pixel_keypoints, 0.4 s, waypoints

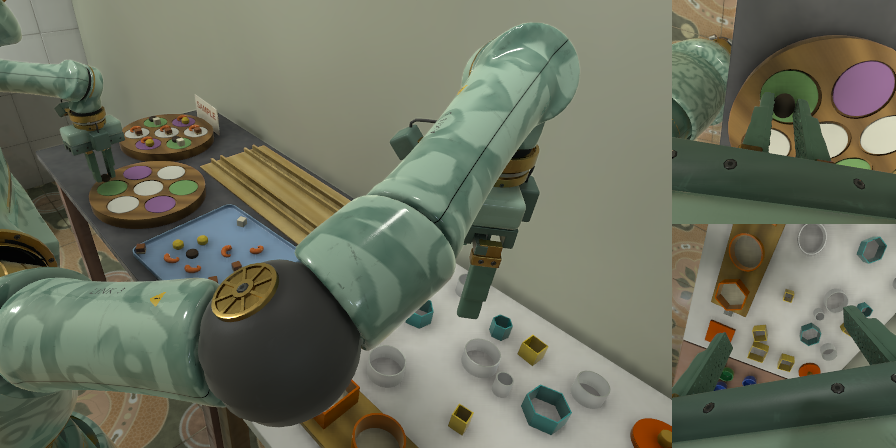R 140 47 521, -5 81 59, 13 -58 80, 110. L -523 -113 1072, -4 81 59, 70 -40 60, 20. Base. Camera 634, 5 -80 -59

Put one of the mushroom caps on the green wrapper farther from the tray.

R653421501 L254350502275420501260427504 B500500500
